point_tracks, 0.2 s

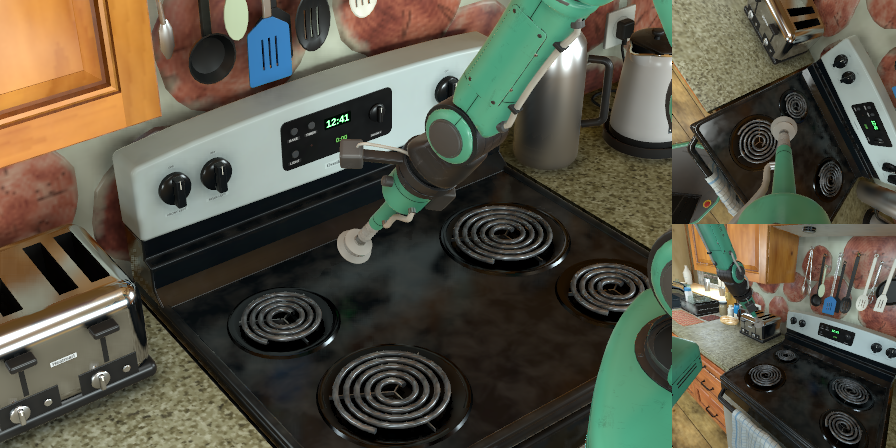R 22 27 1339, -40 46 79, -10 -88 46, 40. Camera 1856, -3 -83 -55
0: (397.9, 197.9, 1.244)
1: (355.9, 268.5, 1.325)
2: (350.4, 223.8, 1.353)

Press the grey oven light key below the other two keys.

0: (396.9, 196.7, 1.262)
1: (354.3, 263.0, 1.347)
2: (350.5, 218.3, 1.373)
